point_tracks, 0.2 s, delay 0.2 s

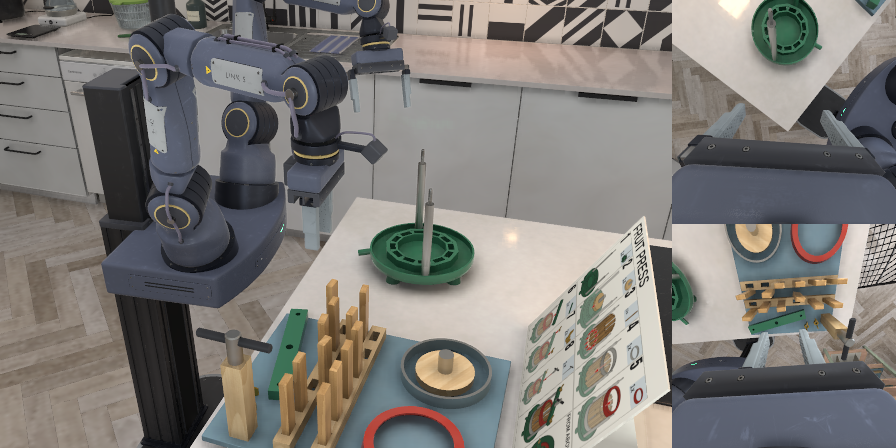R -26 12 992, 1 87 49, -32 47 -82, 43. L 105 -273 1537, 11 99 11, -97 13 -22, 110. Base. Camera 789, -1 -87 -49
0: (315.6, 156.7, 0.933)
1: (324.6, 221.4, 1.018)
2: (310.1, 241.9, 0.966)
10: (375.6, 50.3, 1.524)
11: (353.8, 106.2, 1.522)
12: (407.8, 101.0, 1.551)
base: (0.000, 0.000, 0.000)

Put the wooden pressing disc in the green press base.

0: (369.3, 199.2, 0.965)
1: (373.2, 258.7, 1.050)
2: (363.0, 280.5, 0.998)
10: (375.6, 50.4, 1.524)
11: (353.8, 106.3, 1.522)
12: (407.8, 101.0, 1.551)
